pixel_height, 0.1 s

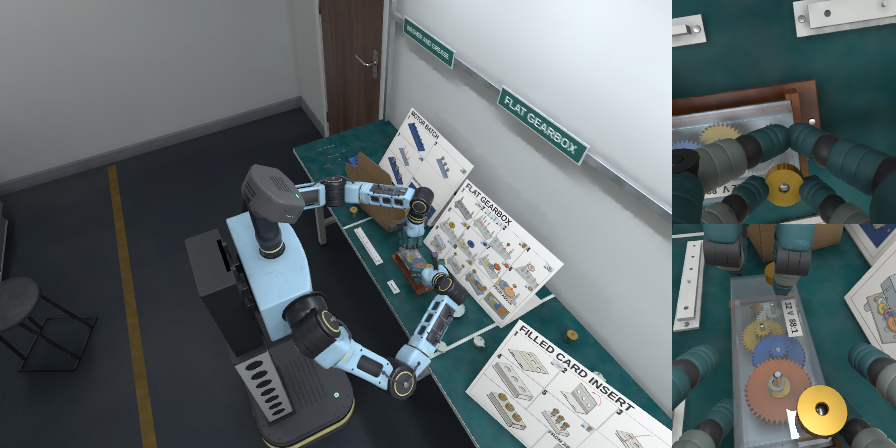R 251 1172 783, -21 58 79, 97 0 26, 72, tips 18 -44 131, 19 44 131, -19 33 132, -19 -35 132. L 206 1162 877, -13 99 -4, -28 0 96, 0, tips 19 9 127, 19 -4 125, -19 -16 130, -19 17 131. Base. Camera 1259, -3 76 64, 100 4 0

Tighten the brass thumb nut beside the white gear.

R422266087500500500500t500500500i500500500m500487498r500513499 L406243096500509500516t500508502i500488505m500503499r500496498 B500500500
